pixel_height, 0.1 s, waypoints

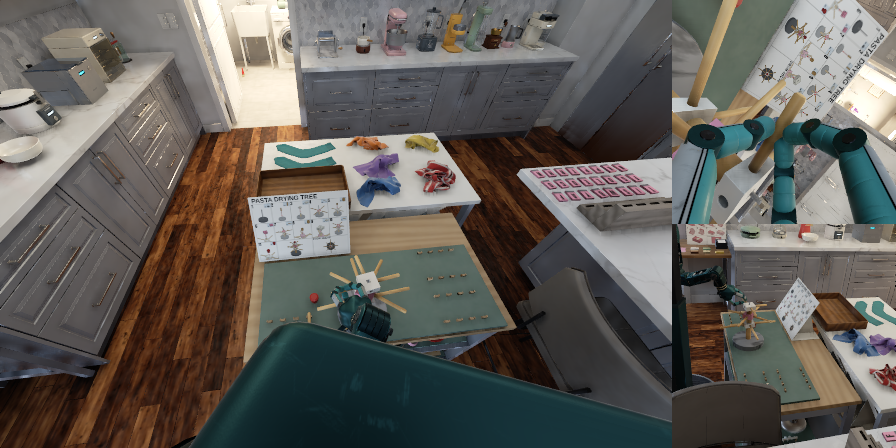R 26 705 329, -26 50 83, -14 -87 48, 6, tips 0 -18 152, 7 4 148, -7 4 148. Base. Head -75 50. Camera 975, 0 77 64, 100 0 0

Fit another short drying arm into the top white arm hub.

R346288269501500498494t500515493i490495493m510494493 B500500500 E501500
